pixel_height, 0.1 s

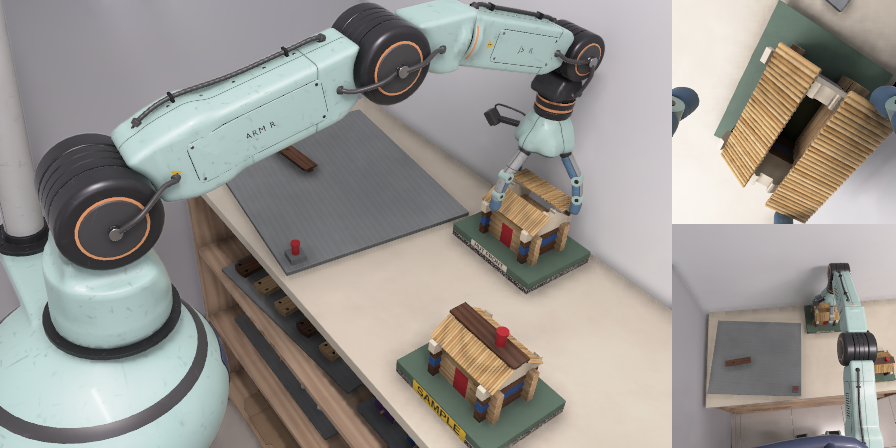R 329 702 965, -8 99 -6, 84 10 54, 138, tips 0 -76 147, 66 38 146, -68 39 146. Base. Camera 828, 0 63 78, 100 0 0

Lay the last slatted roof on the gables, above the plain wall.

R527194121500500500485t500499499i483497503m519496504
